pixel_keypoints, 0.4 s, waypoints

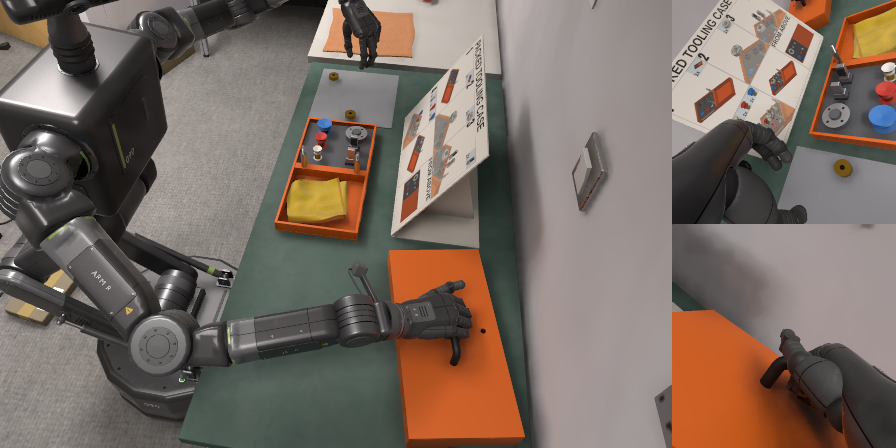R 212 183 938, 48 42 77, 85 -42 -30, 0, tips 55 100 78, 22 52 73, 5 52 75, -12 49 72, -29 47 66. L 55 -428 1286, 0 64 77, -58 -62 52, 46, tips 15 -16 124, 23 -77 125, 6 -77 125, -10 -40 66, -21 -39 60. Base. Camera 862, 0 -64 -77

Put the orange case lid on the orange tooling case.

R589612494606643494616637494t502499500i500500501m500500500r500500500l500500500 L522185500t500500500i500500500m500500500r500500500l501500499 B500500500
